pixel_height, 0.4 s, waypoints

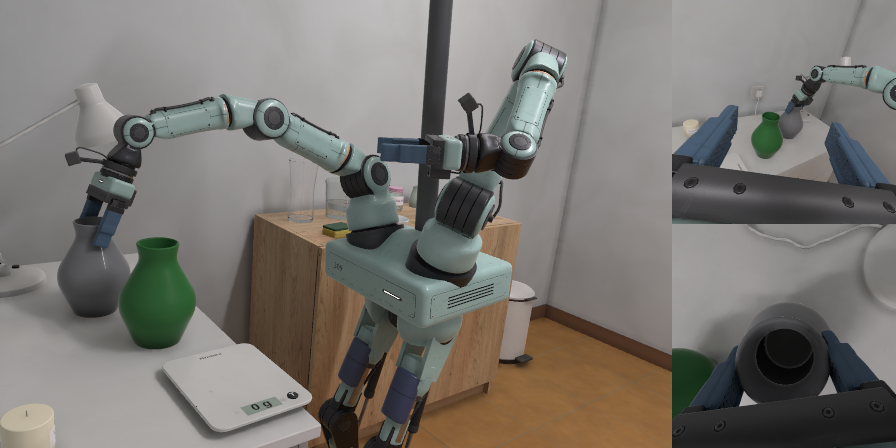R -461 331 1068, -28 92 -27, -70 0 72, 78. L 95 102 966, -100 3 2, 2 -1 100, 94. Camera 493, 2 24 97, 100 -8 0

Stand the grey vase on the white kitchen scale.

R091217197500500500490 L385148391
